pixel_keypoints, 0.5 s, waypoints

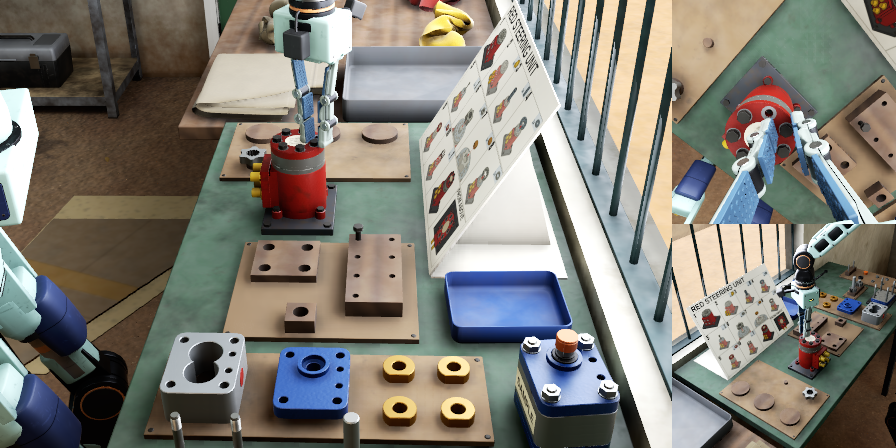R -30 -140 1269, 2 85 53, 84 28 -46, 19. Base. Camera 1527, -2 -85 -53

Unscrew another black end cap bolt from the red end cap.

R479247495484353502479370490 B500500500
